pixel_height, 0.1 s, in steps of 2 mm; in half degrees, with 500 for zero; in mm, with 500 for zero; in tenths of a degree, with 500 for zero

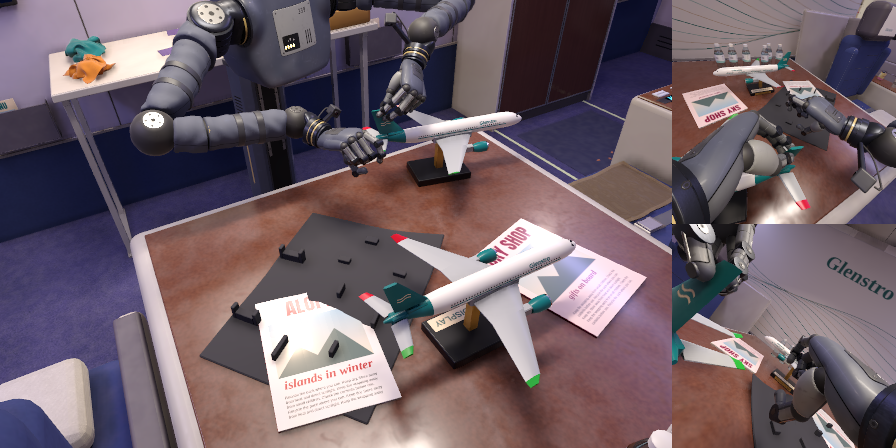R 46 587 918, 55 71 -45, 55 -71 -45, 28, tips 16 17 107, 16 76 108, 6 43 74, -10 40 66, -21 39 59. L 76 524 1061, -65 73 -21, -29 1 96, 0, tips 16 -41 124, 25 -53 126, 7 -54 124, -10 -43 56, -22 -42 51. Base. Camera 1444, -4 62 78, 100 7 0

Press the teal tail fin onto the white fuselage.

R375169428500500500499t500500500i500500500m500500500r500500500l499501500 L384115456501499500500t503464481i494520490m498517490r500500500l500500500 B500500500
